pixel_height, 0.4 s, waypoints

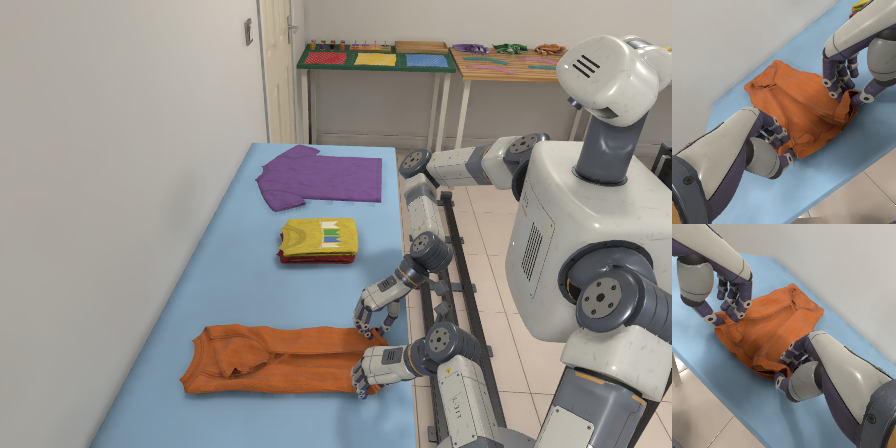R 94 800 774, -10 98 -14, -97 -13 -23, 8, tips 16 39 121, 21 61 124, 4 64 124, -13 63 122, -28 65 109. L 86 800 639, -10 98 15, 96 13 -23, 10, tips 16 -38 121, 20 -61 123, 4 -65 124, -13 -64 122, -28 -66 109. Base. Camera 816, 0 55 84, 100 -1 0

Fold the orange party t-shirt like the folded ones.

R373332016499500504492t500504500i500495500m500496500r500496500l500495500 L373381016501500504493t500496500i500504500m500503500r500503500l500503500 B500500500
